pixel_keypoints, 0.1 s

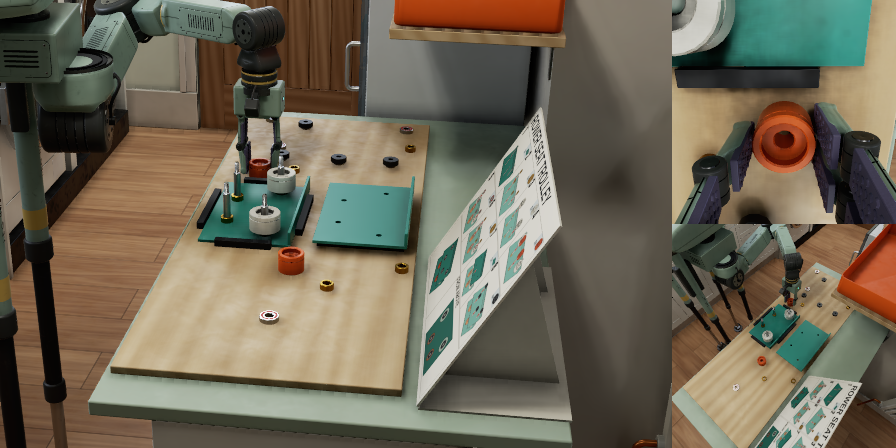R -138 -114 2032, -2 91 42, -99 -7 10, 38. Base. Camera 796, 2 -91 -42

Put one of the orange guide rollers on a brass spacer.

R423302497436397497410395497 B500500500
